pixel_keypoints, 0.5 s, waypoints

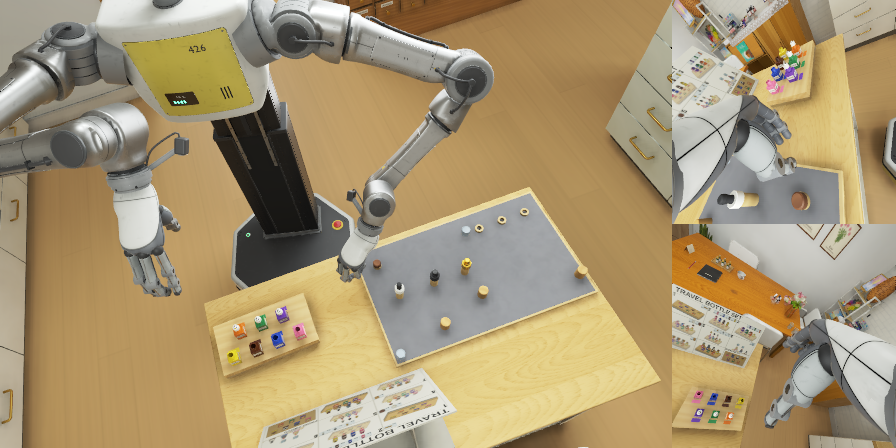R -279 56 833, 13 49 86, 5 86 -50, 104, tips 9 -10 133, 25 112 135, 7 113 135, -11 113 131. L 50 116 1296, 13 50 86, 61 -72 33, 30, tips 15 -28 133, 25 -74 135, 7 -73 135, -11 -43 71. Base. Camera 1253, -13 -50 -86

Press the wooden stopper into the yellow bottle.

R306495500 L537525534545543533534567531t500501501i500500500m500498501r500500501 B500500500
